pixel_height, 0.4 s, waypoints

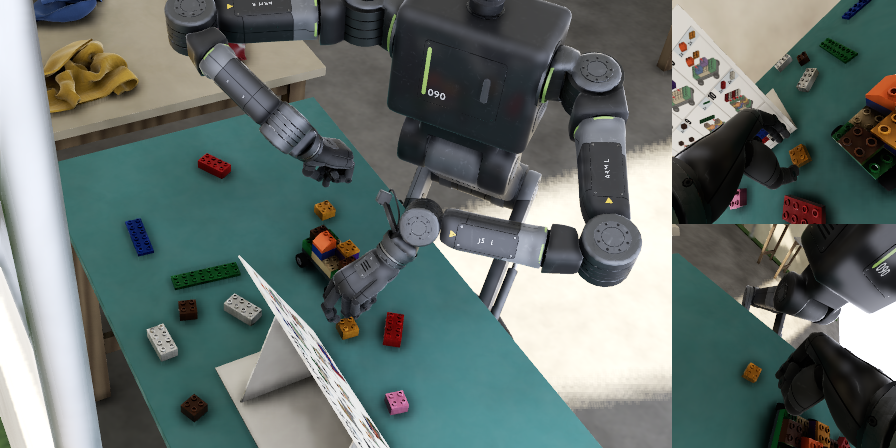R 82 1227 1399, 3 100 4, 84 -5 55, 0, tips 21 44 80, 17 47 124, 6 43 74, -10 40 66, -22 38 60. L 130 1279 1123, 0 100 0, 92 0 40, 45, tips 15 -17 124, 24 -76 125, 6 -77 125, -10 -40 66, -22 -39 60. Base. Camera 1341, 6 69 72, 100 -8 0

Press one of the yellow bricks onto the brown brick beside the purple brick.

R326175103496500504500t500500501i500502501m500500500r500500500l500500500 L349308062500500500499t500500500i500500500m500500500r500500500l501500499
